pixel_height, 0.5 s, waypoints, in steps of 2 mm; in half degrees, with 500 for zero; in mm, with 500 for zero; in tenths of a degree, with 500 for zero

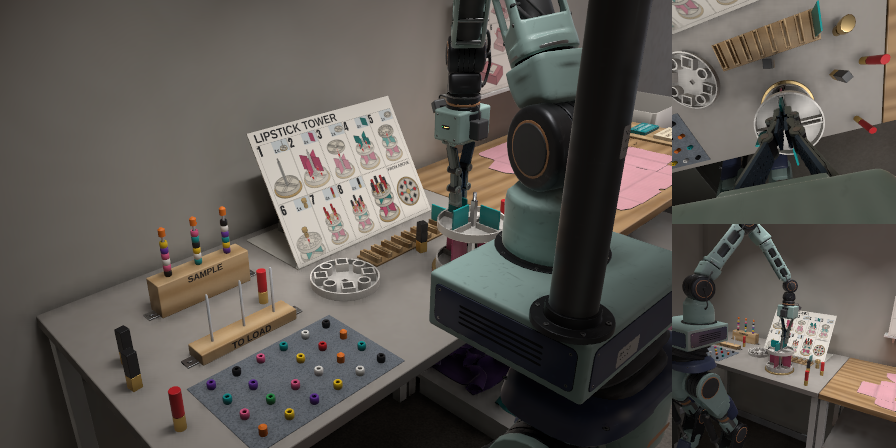R 231 514 1194, 0 100 -1, 76 1 65, 3. Base. Camera 1408, -1 43 90, 100 3 0

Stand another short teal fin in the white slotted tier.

R457197445500500500498 B500500500
